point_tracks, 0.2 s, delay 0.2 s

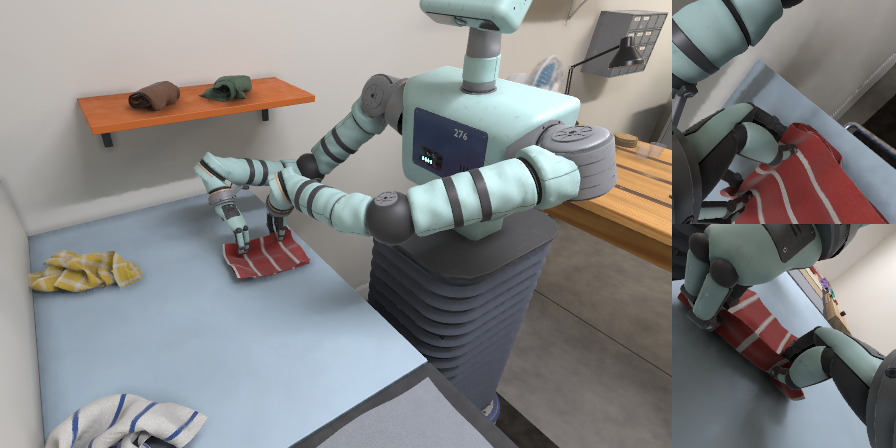R -233 60 991, 2 88 47, 53 39 -75, 0, tips 14 36 102, 17 49 105, 4 47 104. L -147 33 1038, 1 88 47, 53 40 -75, 1, tips 13 -34 103, 18 -48 105, 4 -47 104. Base. Camera 1414, 3 -84 -53
0: (233.9, 203.3, 0.935)
1: (239.0, 245.6, 0.999)
2: (241.9, 249.2, 0.984)
3: (0.014, 0.036, 0.102)
4: (0.017, 0.049, 0.105)
5: (0.004, 0.047, 0.104)
10: (274.2, 193.0, 0.981)
11: (279.7, 237.3, 1.031)
12: (276.3, 234.0, 1.046)
13: (0.013, -0.034, 0.103)
14: (0.018, -0.048, 0.105)
15: (0.004, -0.047, 0.104)
base: (0.000, 0.000, 0.000)

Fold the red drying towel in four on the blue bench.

0: (233.9, 203.2, 0.935)
1: (239.0, 245.6, 0.999)
2: (241.9, 249.2, 0.984)
3: (0.014, 0.045, 0.099)
4: (0.017, 0.041, 0.101)
5: (0.004, 0.045, 0.103)
10: (273.8, 192.3, 0.983)
11: (280.7, 238.0, 1.026)
12: (274.6, 232.0, 1.054)
13: (0.013, -0.023, 0.104)
14: (0.018, -0.055, 0.106)
15: (0.004, -0.055, 0.106)
